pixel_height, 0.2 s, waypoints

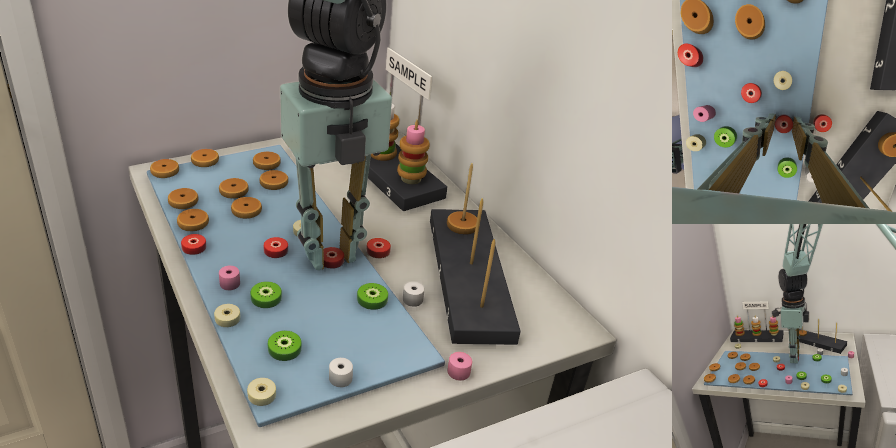R 8 623 813, 0 100 0, 93 0 37, 36. Camera 659, 1 58 81, 100 -2 0

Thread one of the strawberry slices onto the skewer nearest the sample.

R332239047500500500499
